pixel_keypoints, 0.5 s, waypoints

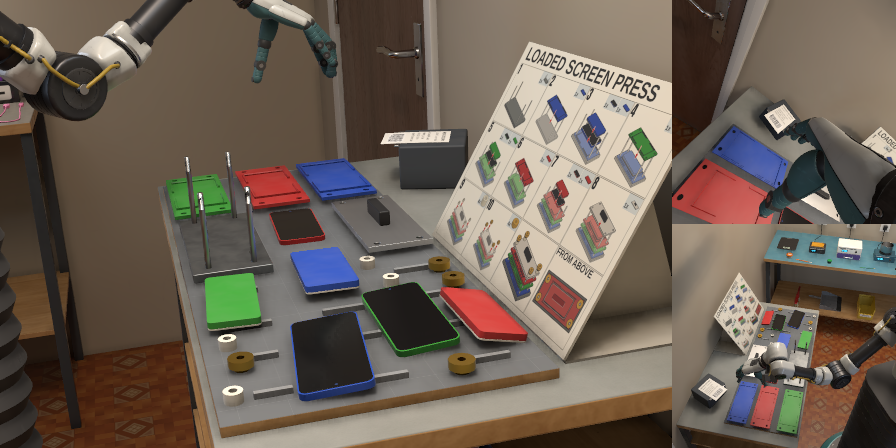R -70 -247 1573, 7 95 31, 97 -13 19, 96, tips 15 -12 123, 21 106 124, 4 106 125, -13 107 122, -28 104 102. Base. Camera 1327, -7 -95 -32

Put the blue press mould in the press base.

R452162498423279499493268499 B500498499
